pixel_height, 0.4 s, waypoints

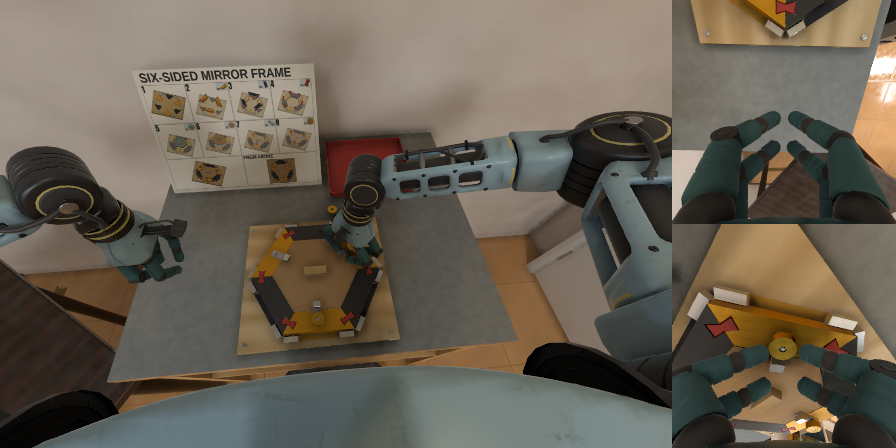R 27 545 261, -10 99 -12, 76 0 -65, 25, tips 18 -21 109, 19 21 109, -19 21 109, -19 -20 109. L -313 446 192, 0 100 0, 10 0 -99, 7, tips 19 12 131, 19 -11 131, -19 -12 131, -19 11 131. Base. Head -5 58. Camera 587, 0 85 53, 100 0 0

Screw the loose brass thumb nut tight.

R347252036500500500490t500505500i500495500m500495500r500505500 L165262140500500500501t500499499i500501499m500500500r500500500 B500500500
